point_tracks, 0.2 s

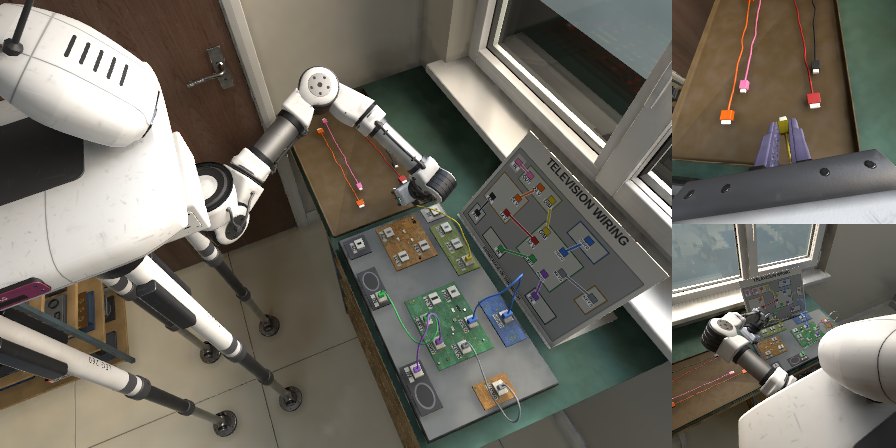R 185 -98 1188, -28 -3 96, 83 -51 23, 14. Base. Camera 1006, -11 -54 -83
0: (417.5, 187.1, 1.073)
1: (393.4, 192.3, 1.184)
2: (402.6, 186.6, 1.192)
base: (0.000, 0.000, 0.000)

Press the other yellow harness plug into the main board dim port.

0: (417.6, 177.4, 1.036)
1: (397.3, 187.2, 1.151)
2: (402.9, 184.0, 1.155)
